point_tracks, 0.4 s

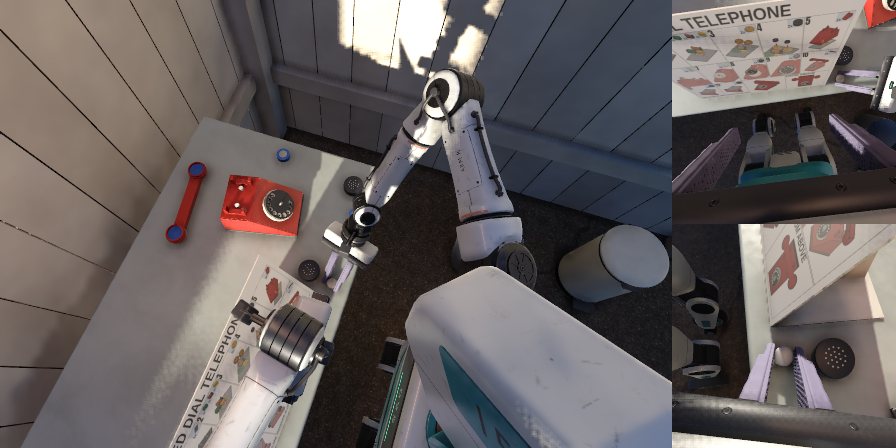R -10 153 1054, -30 72 62, -82 -53 21, 27. L -48 224 708, 1 36 93, 33 -88 34, 128. Base. Camera 1058, -1 -36 -93
0: (345.8, 250.2, 0.979)
1: (338.5, 286.1, 1.049)
2: (324.0, 276.1, 1.059)
10: (302.1, 344.6, 0.596)
11: (322.2, 309.7, 0.732)
12: (293.0, 392.5, 0.683)
base: (0.000, 0.000, 0.000)

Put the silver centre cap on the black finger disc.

0: (342.7, 239.2, 0.952)
1: (331.1, 273.9, 1.025)
2: (324.8, 269.5, 1.029)
